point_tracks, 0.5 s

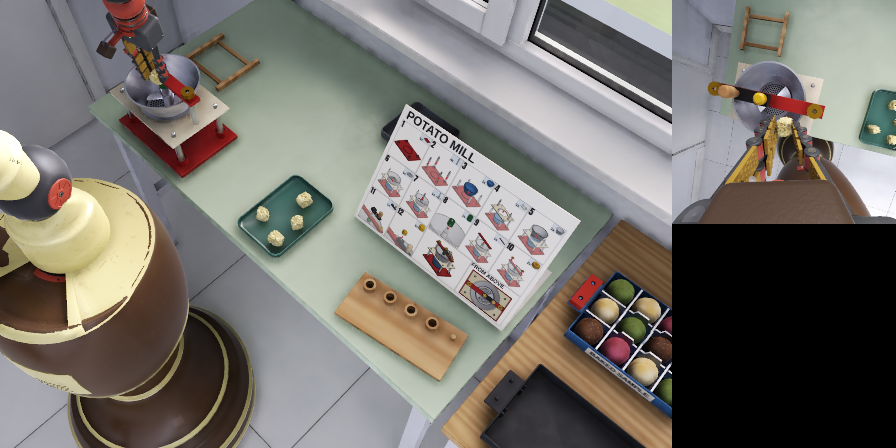R -387 -327 1357, -2 35 94, 87 47 -16, 24. Base. Camera 1254, 0 -53 -85
0: (138.7, 34.7, 1.244)
1: (145.6, 65.5, 1.360)
2: (162.6, 74.5, 1.353)
base: (0.000, 0.000, 0.000)

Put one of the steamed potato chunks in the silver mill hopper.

0: (127.2, 46.2, 1.285)
1: (136.4, 72.7, 1.403)
2: (151.2, 82.5, 1.396)
